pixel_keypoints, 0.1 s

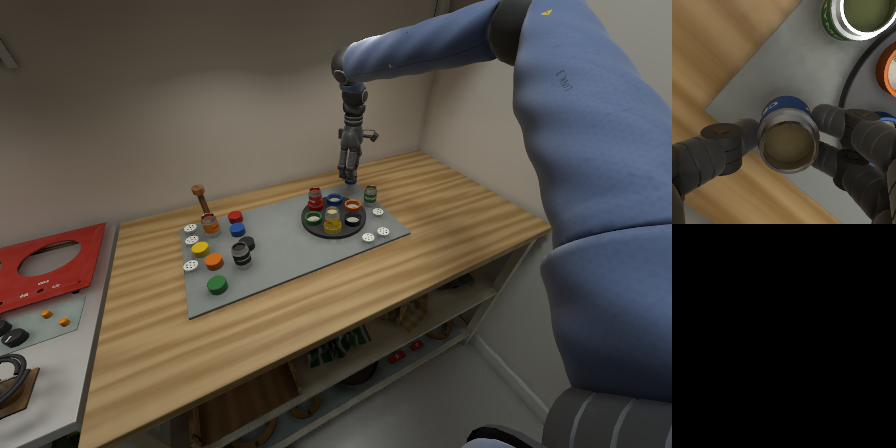R 56 -190 968, 0 77 64, -37 59 -71, 33, tips 0 -28 175, 15 29 178, -15 28 177. Base. Camera 1433, 0 -77 -64

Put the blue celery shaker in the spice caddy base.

R508372451507418451506426459t500522492i500482495m500483495 B500500500
